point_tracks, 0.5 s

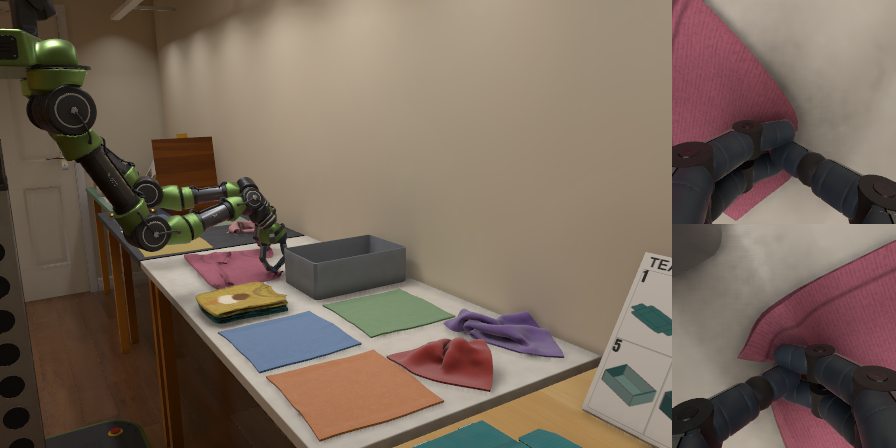R -198 148 1808, 4 99 12, -99 6 -16, 0, tips 0 1 139, 12 2 143, -12 3 142. L -259 84 2094, 2 98 21, 77 -15 62, 0, tips 0 1 139, 12 -2 142, -12 -7 144. Base. Camera 538, -3 -98 -21
0: (271.9, 231.9, 1.793)
1: (276.9, 268.4, 1.810)
2: (270.7, 268.8, 1.807)
3: (0.000, 0.001, 0.139)
4: (0.012, 0.002, 0.143)
5: (-0.012, 0.003, 0.142)
10: (264.3, 214.0, 2.069)
11: (268.1, 245.0, 2.100)
12: (263.6, 245.9, 2.088)
13: (0.000, 0.001, 0.139)
14: (0.012, -0.002, 0.142)
15: (-0.012, -0.007, 0.144)
base: (0.000, 0.000, 0.000)

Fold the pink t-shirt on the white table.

0: (270.6, 227.2, 1.788)
1: (275.6, 263.8, 1.804)
2: (269.4, 264.2, 1.801)
3: (0.000, 0.019, 0.127)
4: (0.012, -0.015, 0.133)
5: (-0.012, -0.011, 0.134)
10: (262.7, 208.2, 2.063)
11: (266.6, 239.4, 2.094)
12: (262.0, 240.3, 2.081)
13: (0.000, -0.017, 0.128)
14: (0.012, 0.012, 0.134)
15: (-0.012, 0.013, 0.134)
